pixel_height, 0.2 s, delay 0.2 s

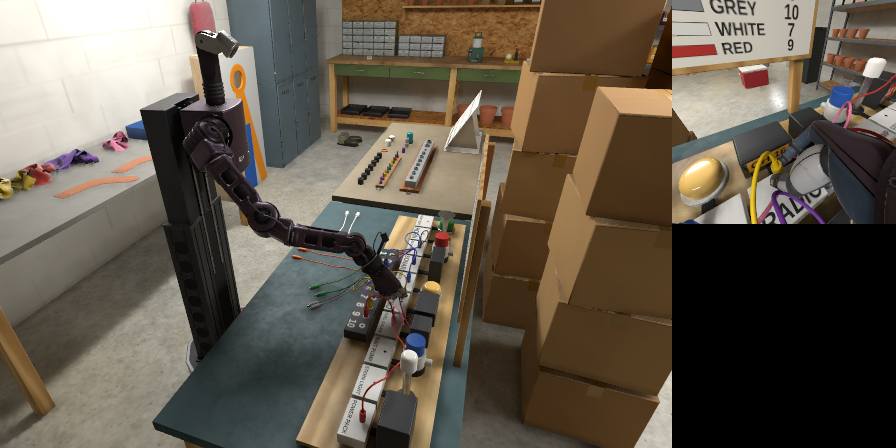R 178 761 923, 54 79 30, 35 11 -93, 3, tips 11 28 105, 13 50 106, 6 38 54, -8 36 48, -18 35 44. Base. Camera 838, -1 50 87, 100 2 0

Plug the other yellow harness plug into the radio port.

R402294068500500500497t502509497i501491497m500500500l500500500 B500500500
